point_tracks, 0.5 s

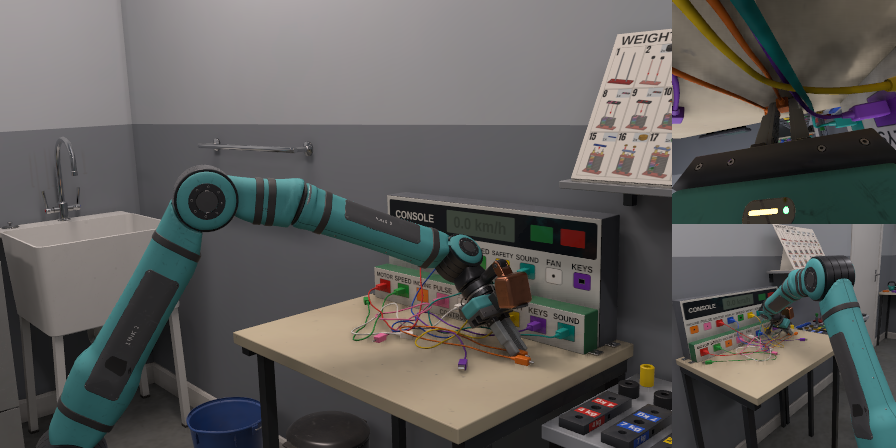R 363 250 1427, 46 79 -41, 79 -14 60, 15. Camera 531, -4 -98 -18
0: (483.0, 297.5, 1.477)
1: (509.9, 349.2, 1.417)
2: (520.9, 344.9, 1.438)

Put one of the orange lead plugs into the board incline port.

0: (482.8, 283.0, 1.472)
1: (512.2, 333.4, 1.416)
2: (518.5, 331.0, 1.428)
